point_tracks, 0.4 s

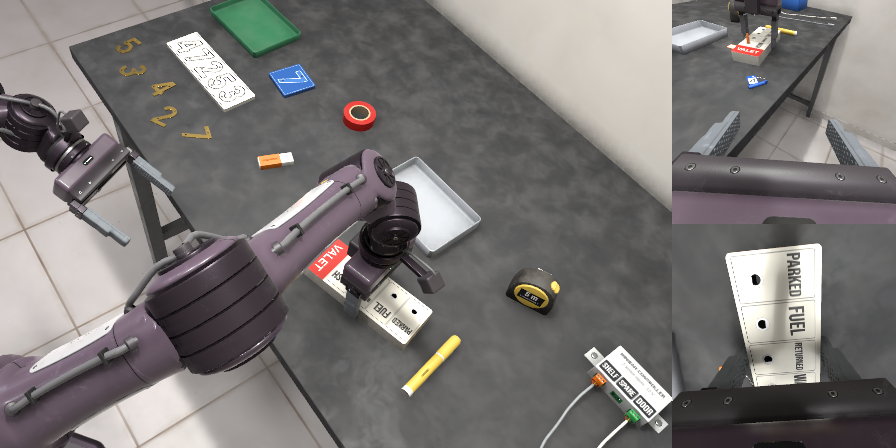R 51 104 957, -10 57 82, -64 59 -49, 75. L -290 -18 935, 77 62 16, -46 71 -54, 99. Camera 1705, 10 -57 -82
0: (380.4, 249.1, 0.859)
1: (386.3, 271.1, 0.980)
2: (348.6, 310.4, 0.934)
10: (77.5, 160.6, 0.916)
11: (118.3, 239.3, 0.903)
12: (167.3, 184.6, 0.967)

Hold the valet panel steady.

0: (347.9, 268.4, 0.836)
1: (352.6, 288.6, 0.956)
2: (323.7, 329.7, 0.912)
10: (77.5, 160.7, 0.915)
11: (118.3, 239.5, 0.903)
12: (167.3, 184.7, 0.967)
